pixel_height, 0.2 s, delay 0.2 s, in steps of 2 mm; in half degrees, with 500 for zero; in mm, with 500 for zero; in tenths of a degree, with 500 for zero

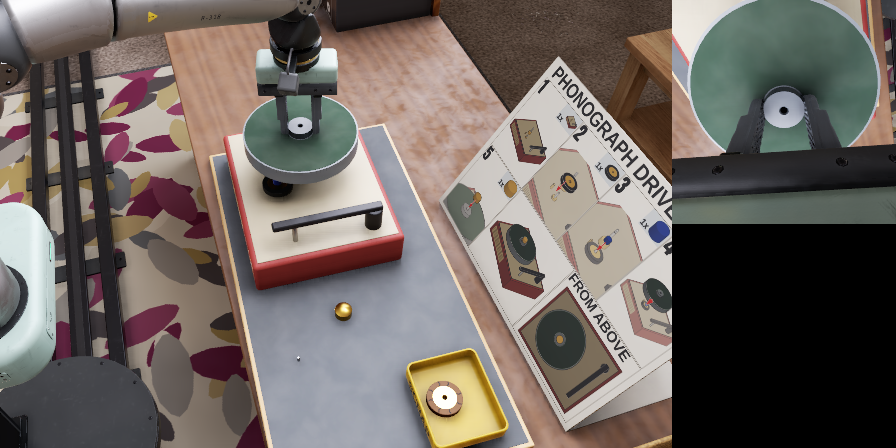R -54 663 733, 0 100 0, -100 0 -2, 36. Base. Camera 1628, 0 78 63, 100 0 0

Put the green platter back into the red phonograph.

R300136469500500500464 B500500500
